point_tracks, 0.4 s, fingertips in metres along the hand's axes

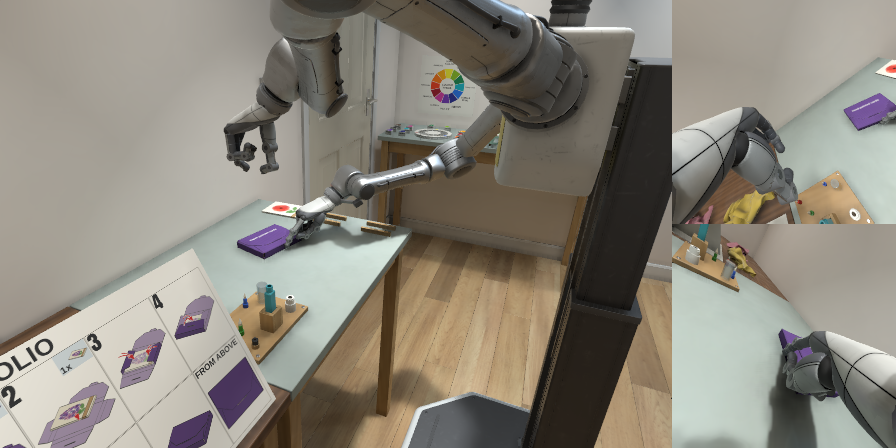R -90 57 1309, -21 92 32, -89 -4 -46, 0, tips 27 86 102, 31 118 131, 5 43 70, -11 41 63. L -162 -106 862, -1 91 41, 91 18 -39, 14, tips 16 -29 122, 17 -73 124, 6 -47 80, -11 -43 71. Base. Camera 1398, 1 -91 -41
0: (313.0, 204.6, 1.270)
1: (308.4, 241.8, 1.313)
2: (302.3, 241.6, 1.304)
3 thumb: (0.027, 0.086, 0.102)
4 index: (0.031, 0.118, 0.131)
5 middle: (0.005, 0.043, 0.070)
6 ring: (-0.011, 0.041, 0.063)
10: (249.4, 108.6, 0.813)
11: (261.2, 171.1, 0.856)
12: (246.8, 168.8, 0.869)
13 thumb: (0.016, -0.029, 0.122)
14 index: (0.017, -0.073, 0.124)
15 middle: (0.006, -0.047, 0.080)
16 ring: (-0.011, -0.043, 0.071)
base: (0.000, 0.000, 0.000)

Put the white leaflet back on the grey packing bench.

0: (313.1, 204.5, 1.271)
1: (308.5, 241.7, 1.314)
2: (302.5, 241.6, 1.305)
3 thumb: (0.028, 0.085, 0.103)
5 middle: (0.005, 0.043, 0.069)
10: (249.9, 108.2, 0.814)
11: (262.7, 170.8, 0.855)
12: (246.2, 168.3, 0.871)
13 thumb: (0.015, -0.024, 0.127)
14 index: (0.017, -0.081, 0.130)
15 middle: (0.006, -0.048, 0.085)
16 ring: (-0.011, -0.042, 0.074)
